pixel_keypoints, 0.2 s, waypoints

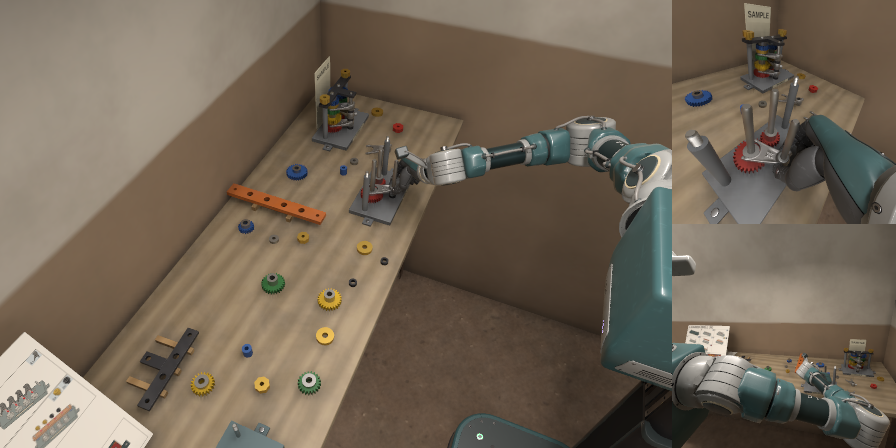R 147 -94 1272, -45 58 68, 5 -75 66, 7, tips 15 33 124, 16 63 125, 7 45 63, -10 43 56, -22 42 50. Base. Camera 924, 0 -67 -74

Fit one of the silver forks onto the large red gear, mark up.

R581398501556449503555441498t503514495i502486495m500500501r500500500l500500500 B500500500
